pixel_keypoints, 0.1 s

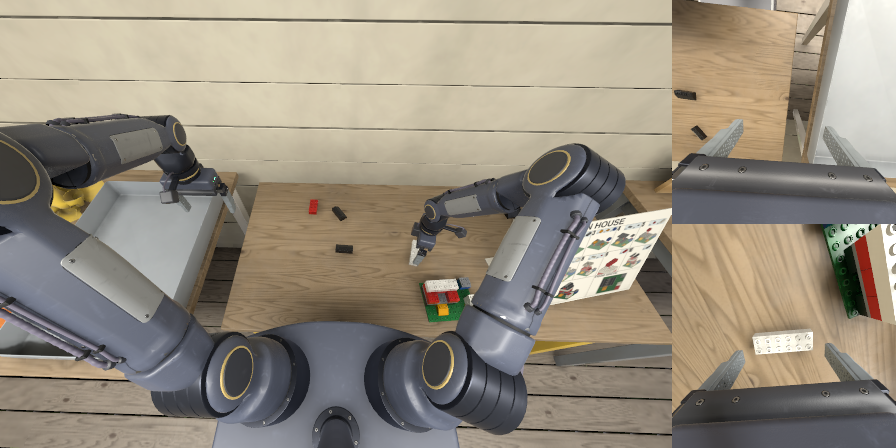R 288 78 877, 0 55 83, -28 80 -53, 110. L -333 -45 661, 0 55 83, -100 -2 1, 110. Base. Camera 835, 0 -55 -83

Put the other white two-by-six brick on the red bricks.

R592506507583510506579557506 L351425501 B500500500
